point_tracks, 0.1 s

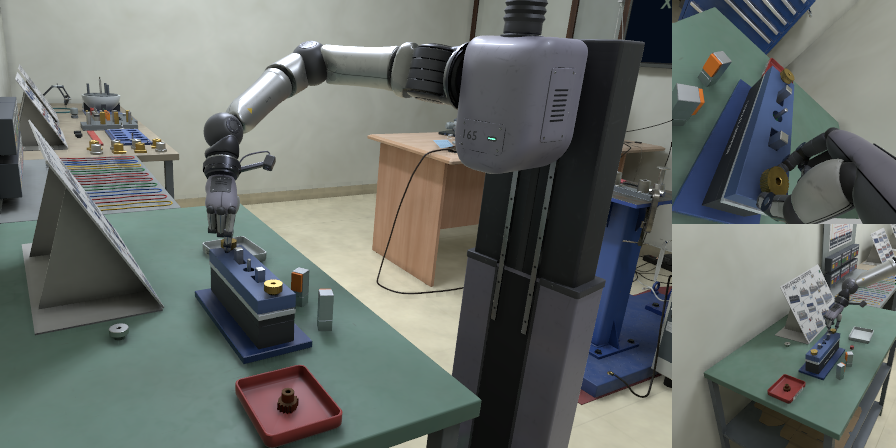R -187 32 941, -4 95 31, 11 31 -94, 11, tips 13 24 104, 13 57 105, 5 37 53, -8 36 47. Base. Camera 436, 5 -95 -31
0: (225.9, 173.9, 0.904)
1: (227.8, 238.6, 0.956)
2: (226.4, 244.7, 0.927)
3: (0.013, 0.024, 0.104)
4: (0.013, 0.057, 0.105)
5: (0.005, 0.037, 0.053)
6: (-0.008, 0.036, 0.047)
base: (0.000, 0.000, 0.000)

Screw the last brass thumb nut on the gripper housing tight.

0: (226.7, 173.7, 0.906)
1: (227.4, 238.6, 0.956)
2: (226.8, 244.3, 0.928)
3: (0.013, 0.023, 0.104)
4: (0.013, 0.058, 0.105)
5: (0.005, 0.037, 0.054)
